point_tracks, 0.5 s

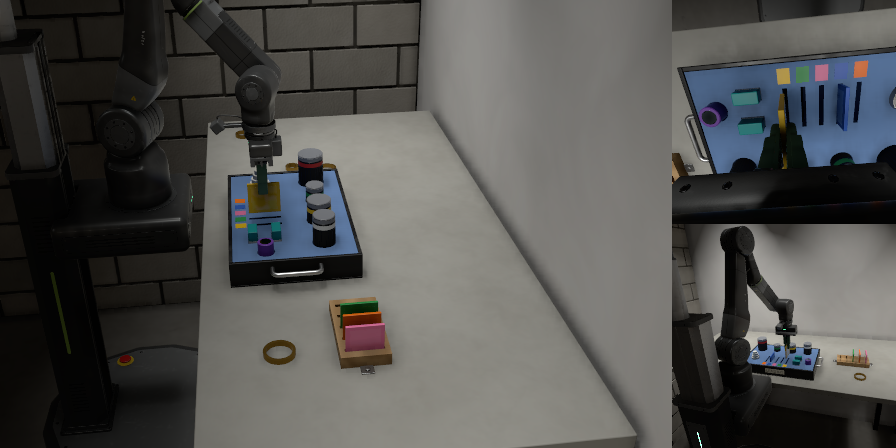R -158 -79 1703, 1 88 48, -12 -47 87, 5. Base. Camera 903, -1 -87 -49
0: (258.6, 134.7, 1.645)
1: (261.9, 188.9, 1.692)
2: (261.5, 183.9, 1.713)
base: (0.000, 0.000, 0.000)

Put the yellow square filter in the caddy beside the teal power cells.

0: (258.6, 144.5, 1.659)
1: (261.9, 197.5, 1.707)
2: (261.5, 193.4, 1.725)
